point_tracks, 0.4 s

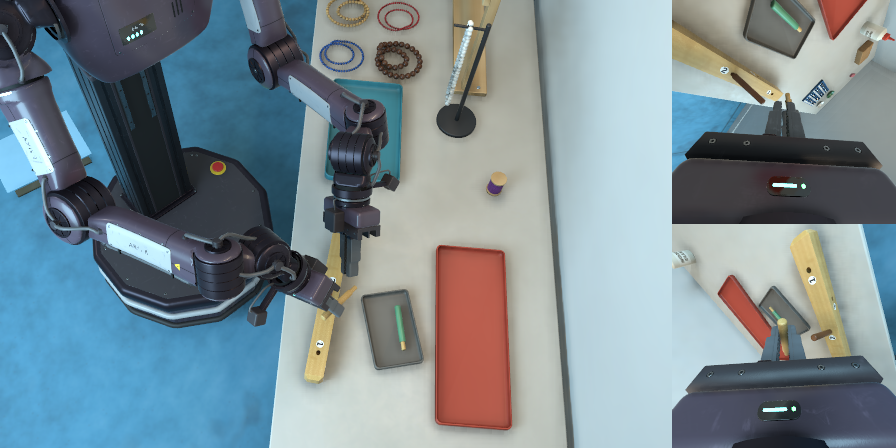R -6 146 1263, 51 49 71, -71 -23 66, 11. L 24 78 1281, -2 95 33, 54 29 -79, 7. Camera 1334, 5 -46 -89
0: (294.2, 276.7, 1.178)
1: (338.1, 309.3, 1.253)
2: (325.6, 303.9, 1.273)
10: (350.6, 202.2, 1.242)
11: (352.9, 269.5, 1.271)
12: (344.6, 264.5, 1.292)

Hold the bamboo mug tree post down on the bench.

0: (298.8, 284.7, 1.172)
1: (331.0, 324.8, 1.250)
2: (321.3, 322.9, 1.261)
10: (336.7, 194.0, 1.267)
11: (346.6, 258.1, 1.303)
12: (345.8, 253.6, 1.321)
